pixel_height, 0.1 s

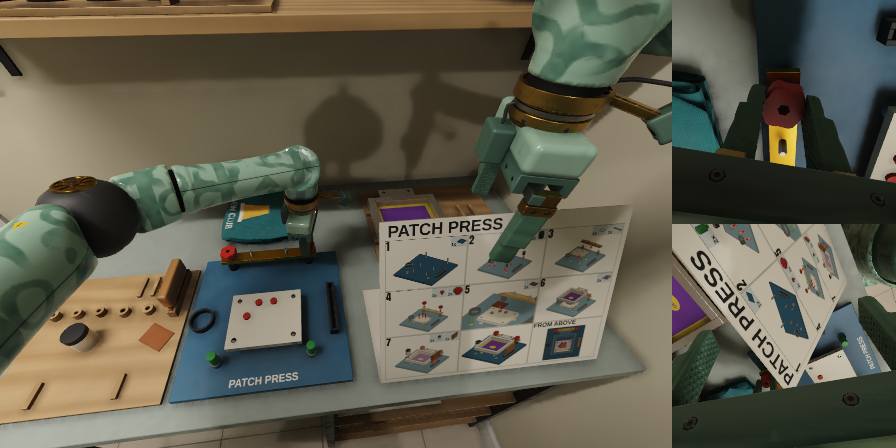R 192 226 243, 0 100 0, -19 0 -98, 110. L -67 475 408, -1 100 0, -10 0 -99, 29. Base. Camera 550, 0 71 71, 100 0 0

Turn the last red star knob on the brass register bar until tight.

R490213325 L306244075500499500515 B500500500
